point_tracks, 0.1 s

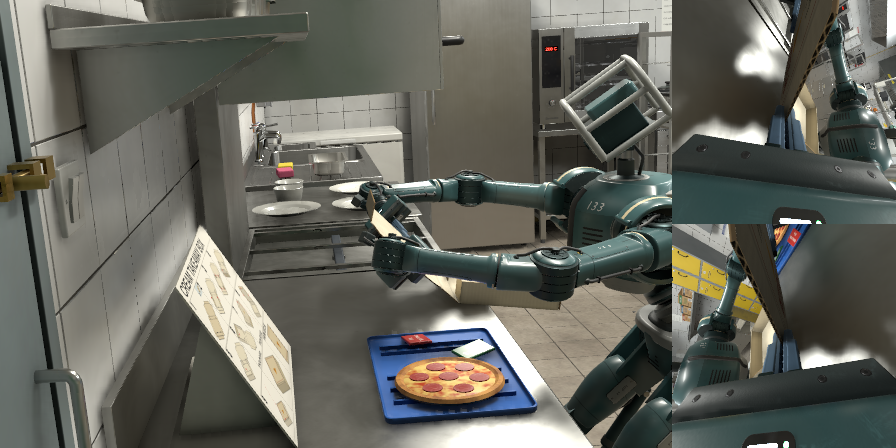R 167 36 1990, 37 52 -77, -69 71 15, 2. L 172 92 1734, 34 15 93, 69 -71 -14, 2. Base. Camera 575, -7 -97 -21
0: (382.8, 212.4, 2.082)
1: (406.4, 234.4, 1.988)
2: (400.1, 240.7, 1.992)
10: (400.5, 260.0, 1.623)
11: (419.2, 262.3, 1.733)
12: (411.9, 269.6, 1.736)
base: (0.000, 0.000, 0.000)

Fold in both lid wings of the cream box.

0: (371.6, 212.8, 2.079)
1: (394.5, 235.7, 1.986)
2: (388.6, 241.4, 1.989)
10: (388.2, 259.6, 1.619)
11: (405.8, 263.5, 1.730)
12: (398.8, 269.9, 1.732)
